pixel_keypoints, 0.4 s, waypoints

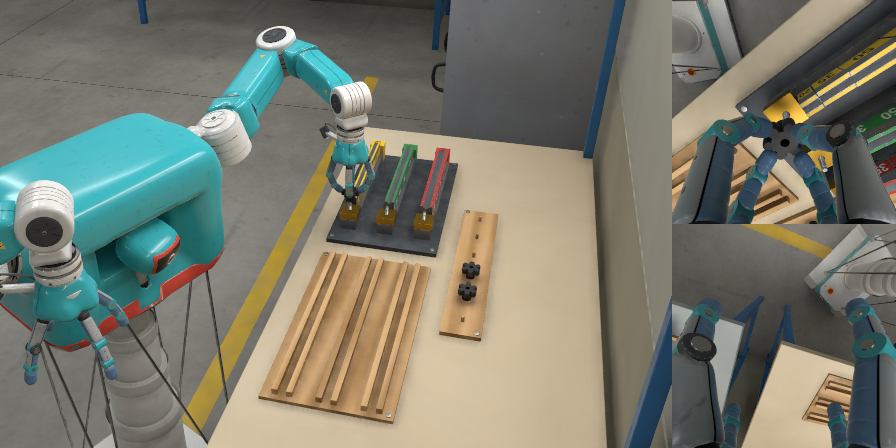R -352 168 1046, 0 83 56, 64 -43 64, 126, tips 0 -73 123, 72 0 123, 0 72 123, -72 0 123. L 32 -81 1713, 1 83 56, 9 -56 83, 22, tips 0 17 122, 22 0 122, 0 -18 122, -22 0 122. Base. Camera 1871, 0 -83 -56

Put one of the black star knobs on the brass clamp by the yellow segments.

R226578500 L512377503513443500513452507t500483490i472500484m500525484r525500486 B500500500
